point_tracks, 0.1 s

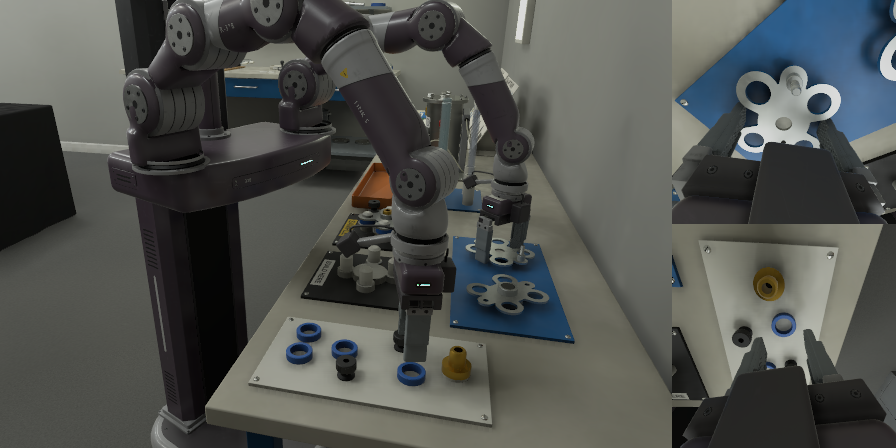R 101 153 652, -1 93 37, -1 37 -93, 50. L 344 56 1023, -1 93 37, -85 19 -49, 94. Base. Camera 447, 1 -93 -37
0: (417.0, 256.3, 0.607)
1: (407.4, 322.8, 0.684)
2: (414.6, 353.6, 0.619)
10: (506.7, 195.4, 0.979)
11: (479.6, 255.7, 0.995)
12: (516.8, 244.1, 1.051)
base: (0.000, 0.000, 0.000)

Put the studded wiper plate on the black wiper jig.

0: (417.2, 256.4, 0.607)
1: (407.6, 322.9, 0.684)
2: (414.8, 353.6, 0.619)
10: (506.5, 195.5, 0.979)
11: (483.5, 254.5, 1.001)
12: (512.9, 245.4, 1.045)
